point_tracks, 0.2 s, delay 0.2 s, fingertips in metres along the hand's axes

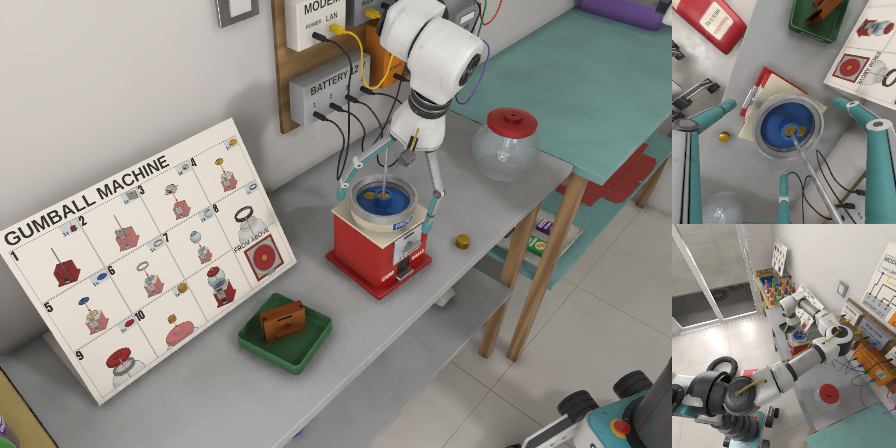R 95 -53 983, -18 58 79, -65 -67 35, 162, tips 0 -87 200, 76 44 199, -75 43 199. Base. Camera 802, 0 -74 -68
0: (409.4, 144.6, 0.888)
1: (426.6, 228.0, 0.951)
2: (354.7, 159.4, 1.014)
3 thumb: (0.000, -0.087, 0.200)
4 index: (0.076, 0.044, 0.199)
5 middle: (-0.075, 0.043, 0.199)
base: (0.000, 0.000, 0.000)

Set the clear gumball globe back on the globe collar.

0: (415.0, 94.0, 0.827)
1: (435.9, 189.4, 0.889)
2: (353.5, 113.9, 0.956)
3 thumb: (0.000, -0.095, 0.200)
4 index: (0.083, 0.048, 0.199)
5 middle: (-0.082, 0.047, 0.199)
